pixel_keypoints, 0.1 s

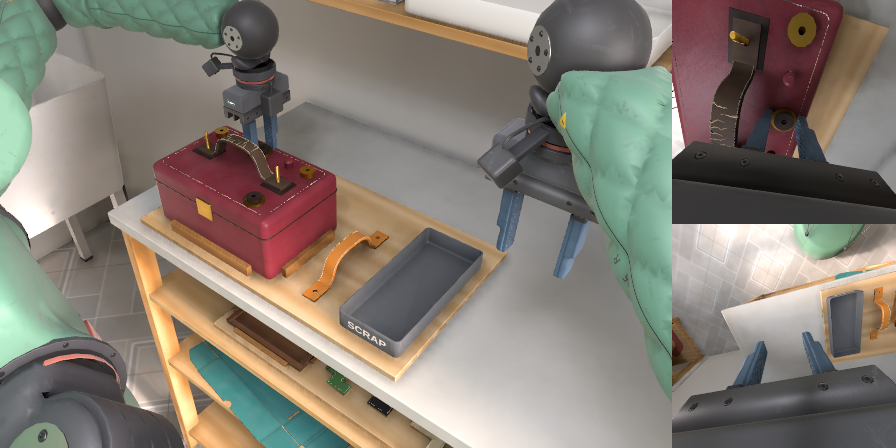R 196 26 598, 1 78 63, -77 -40 50, 50. L -129 -137 1065, 1 78 63, 63 -49 60, 34. Camera 708, -1 -78 -63

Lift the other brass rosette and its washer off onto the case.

R724381500 L419289501438372504413394498
